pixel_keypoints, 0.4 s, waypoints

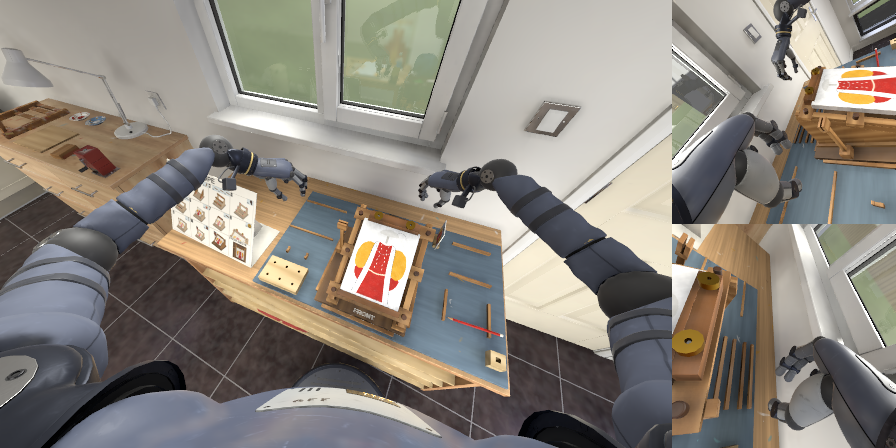R 307 -77 728, 7 48 87, -66 -64 40, 30, tips 15 24 124, 23 69 125, 6 69 125, -10 41 66, -21 39 59. L -129 -89 667, 26 54 80, -94 33 7, 40, tips 15 -19 125, 24 -74 126, 6 -75 125, -10 -40 66, -21 -39 59. Base. Head 6 52. Camera 1559, 0 -61 -79

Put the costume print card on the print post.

R622476545620494554603483549t500500500i500501500m500501500r500500500l500500500 L437409500448458500465450501t501500500i500500500r500500499l500500499 B500500500
